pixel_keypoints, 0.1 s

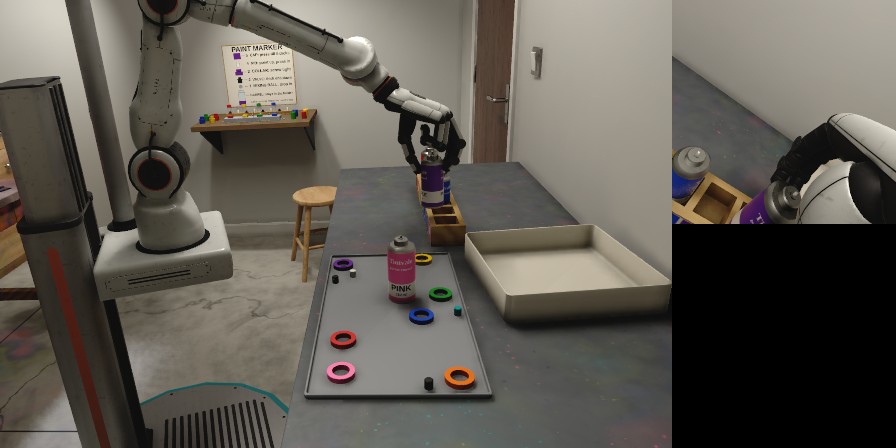R 224 -140 1251, 17 93 33, 98 -13 -16, 44, tips 22 33 177, 34 98 178, 9 99 178, -14 61 79, -31 60 72. Base. Camera 517, -6 -93 -36

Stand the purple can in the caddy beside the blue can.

R596335529593411528613407531t501519496i499492498m500490497r500500500l501499501 B500500500
